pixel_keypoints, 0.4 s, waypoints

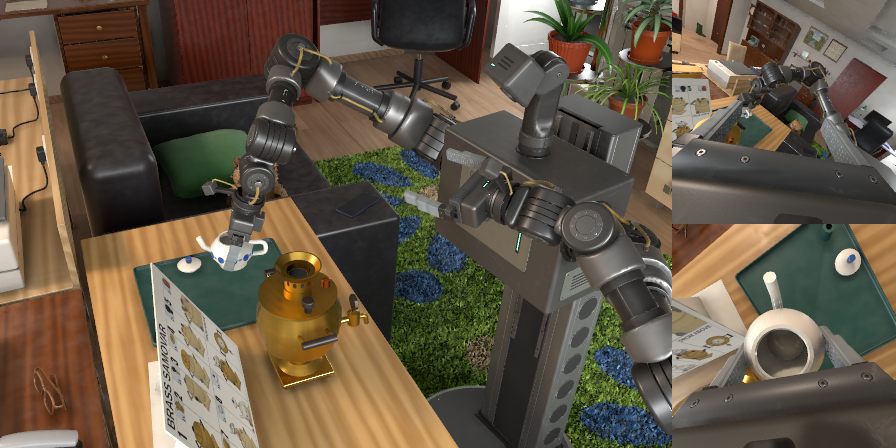R -230 60 1531, -33 79 52, -4 -56 83, 92. L 164 -81 1176, -73 -33 60, 65 -62 44, 110. Base. Camera 1094, 1 -83 -56

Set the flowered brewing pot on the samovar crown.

R419445468414538465396502453 L656460500 B500500500
